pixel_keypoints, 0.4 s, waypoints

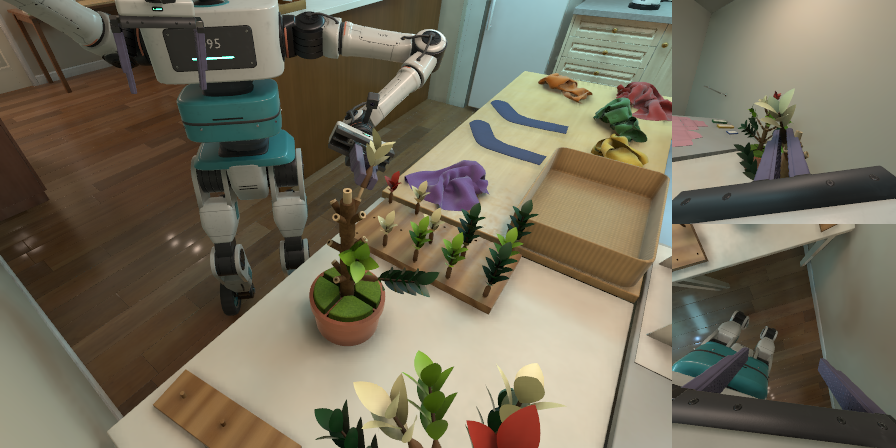R -358 -300 774, -16 70 69, -88 22 -42, 128. L 52 -79 632, 0 57 -82, -90 -35 -25, 11. Base. Camera 694, -2 -76 -65

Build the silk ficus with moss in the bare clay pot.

L523397500521436503531443498
